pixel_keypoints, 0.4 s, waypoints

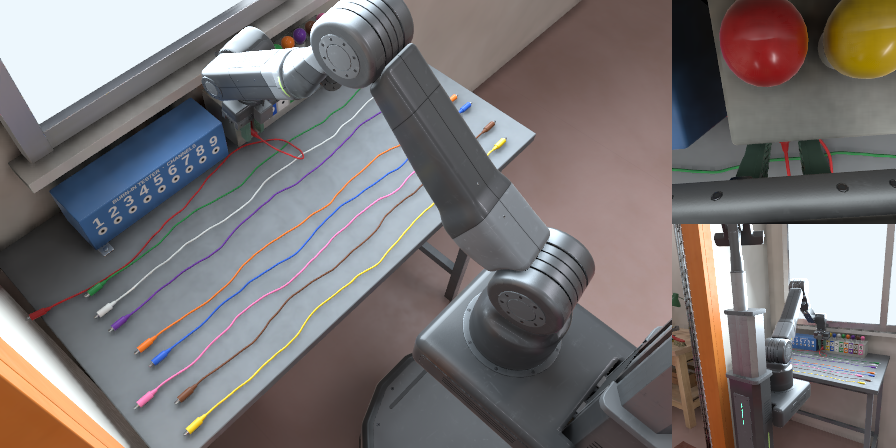R -172 -193 1312, -9 46 88, 70 -60 39, 25. Base. Camera 1847, 0 -54 -84

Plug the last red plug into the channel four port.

R405302460398372460412350463
